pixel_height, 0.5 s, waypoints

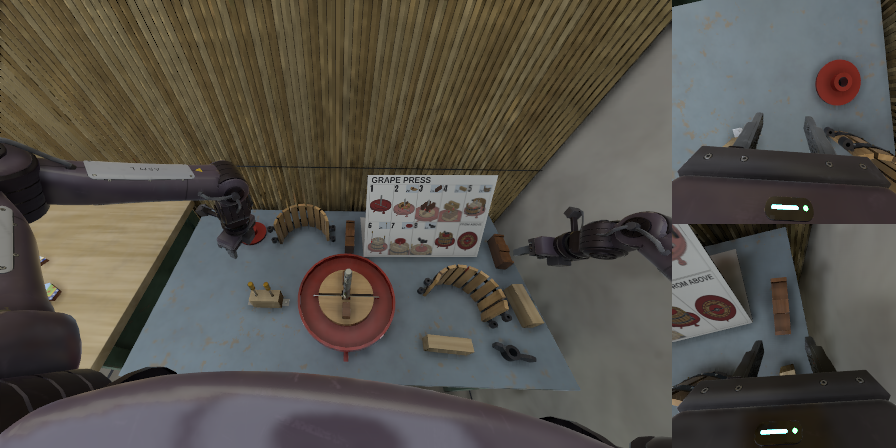R 592 594 356, 6 92 39, 99 0 -15, 58. L -301 590 382, -27 96 10, 32 -1 95, 57. Base. Camera 733, 0 78 62, 100 0 0

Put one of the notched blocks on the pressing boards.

R505257043500500499500 L239245143
